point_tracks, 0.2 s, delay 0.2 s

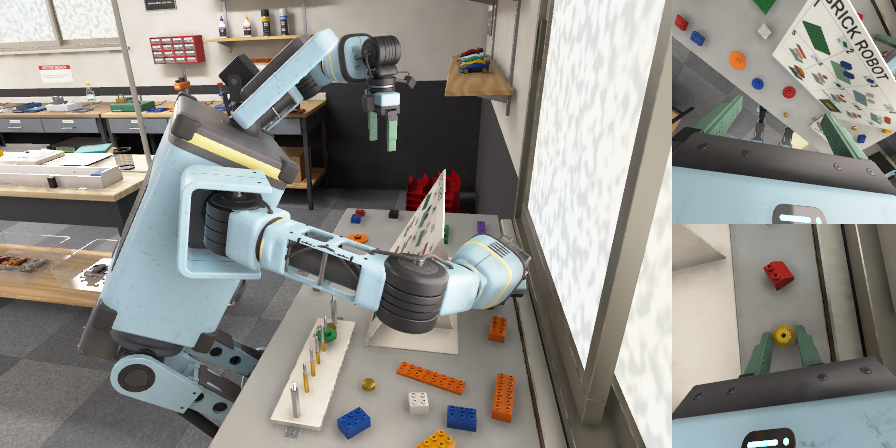R 360 175 1077, 13 50 85, 99 2 -16, 33. L 115 -209 1150, 5 91 41, 29 38 -88, 110. Base. Camera 638, -5 -91 -41
0: (497.2, 277.1, 0.975)
1: (476.8, 297.3, 1.082)
2: (500.3, 298.3, 1.073)
10: (380.5, 90.1, 1.101)
11: (391.2, 145.4, 1.093)
12: (371.5, 134.2, 1.207)
base: (0.000, 0.000, 0.000)

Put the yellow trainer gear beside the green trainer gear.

0: (496.6, 277.5, 0.975)
1: (481.0, 297.4, 1.080)
2: (495.2, 298.0, 1.075)
